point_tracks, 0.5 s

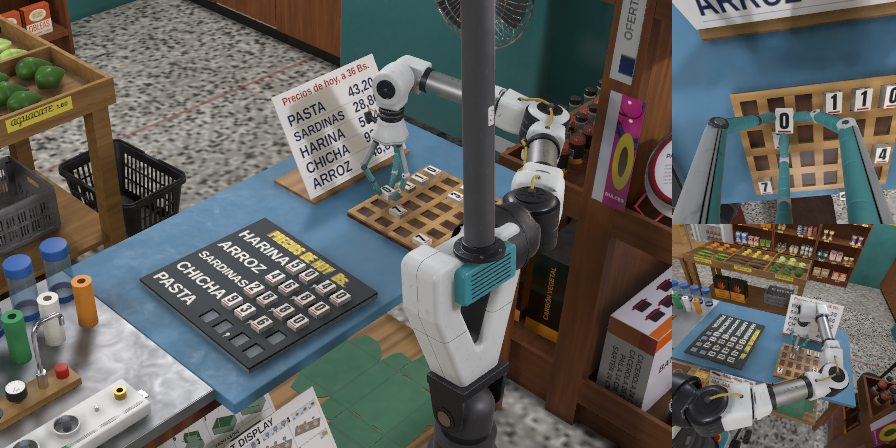R 128 -83 2443, 0 82 57, 99 -8 12, 29, tips 0 -20 200, 19 11 199, -18 11 200. Base. Camera 1383, 1 -82 -57
0: (388.9, 146.8, 2.374)
1: (377.4, 189.9, 2.440)
2: (396.9, 188.3, 2.446)
3: (0.000, -0.020, 0.200)
4: (0.019, 0.011, 0.199)
5: (-0.018, 0.011, 0.200)
base: (0.000, 0.000, 0.000)

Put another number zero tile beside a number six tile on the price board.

0: (359.7, 177.7, 2.258)
1: (351.9, 220.3, 2.330)
2: (365.9, 222.5, 2.322)
3: (0.000, -0.013, 0.197)
4: (0.008, 0.003, 0.196)
5: (-0.009, 0.006, 0.198)
